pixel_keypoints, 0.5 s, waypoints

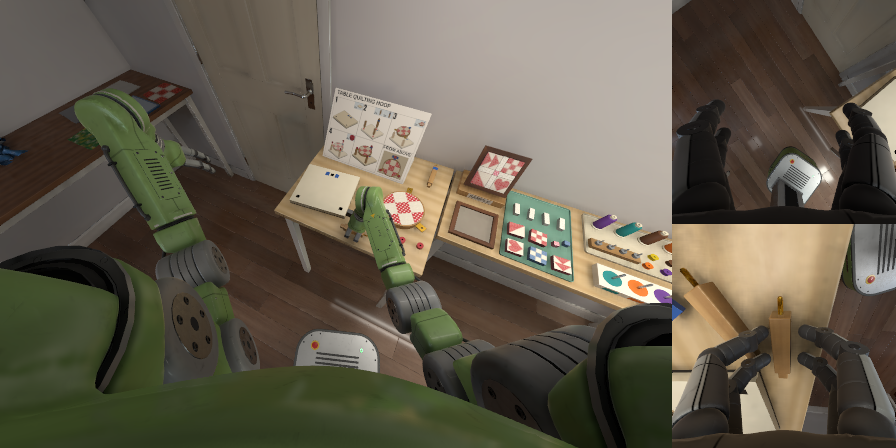R 74 26 888, -10 38 92, -42 82 -38, 33, tips 18 -24 147, 18 24 147, -18 24 147, -18 -25 147. L -439 -144 642, -18 18 97, 88 -41 24, 126, tips 18 74 147, 18 -74 147, -18 -74 147, -18 74 147. Base. Camera 1649, 0 -51 -86

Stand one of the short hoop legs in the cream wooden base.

R524490505519503502515515506t500502500i500498500m500498500r500502500 L323395501
